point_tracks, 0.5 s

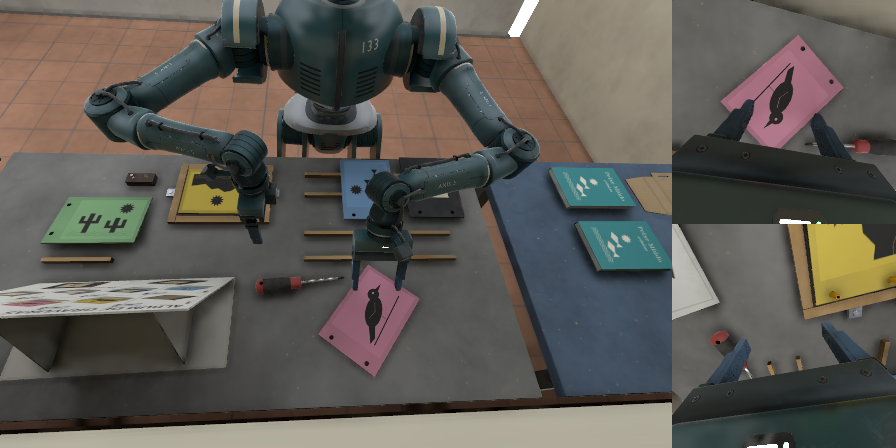R -173 -13 733, -8 52 85, -2 -86 52, 100. L 86 125 679, -4 88 48, -100 -1 -6, 80. Base. Camera 1583, 7 -52 -85
0: (251.3, 184.4, 0.630)
1: (256.0, 240.5, 0.701)
2: (261.4, 195.7, 0.764)
10: (382.0, 233.3, 0.621)
11: (352.1, 282.4, 0.676)
12: (399.2, 282.6, 0.682)
base: (0.000, 0.000, 0.000)

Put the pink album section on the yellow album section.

0: (251.1, 192.1, 0.621)
1: (255.9, 248.3, 0.692)
2: (261.3, 202.2, 0.754)
10: (383.8, 242.4, 0.610)
11: (353.5, 291.8, 0.665)
12: (401.3, 291.5, 0.671)
